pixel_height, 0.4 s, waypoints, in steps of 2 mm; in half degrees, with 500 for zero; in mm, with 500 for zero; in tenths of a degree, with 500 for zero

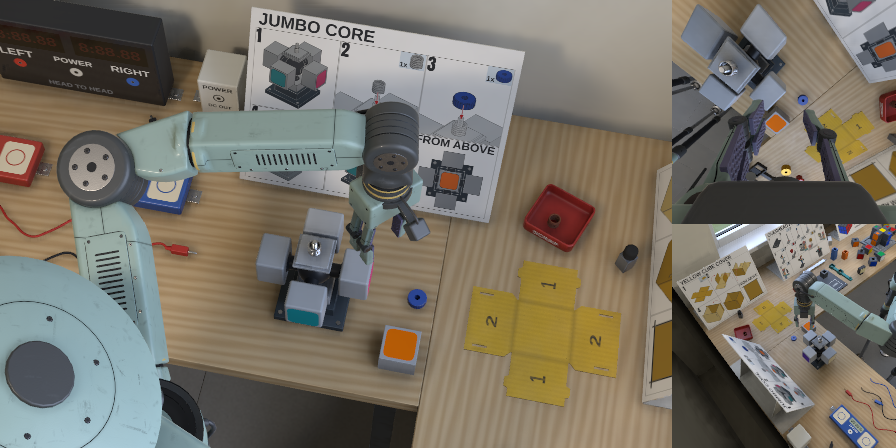R 77 1334 730, -1 100 0, 84 1 55, 50. Base. Camera 2278, 1 87 49, 100 -1 0

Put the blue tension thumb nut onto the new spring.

R418262433500519499500 B500500500
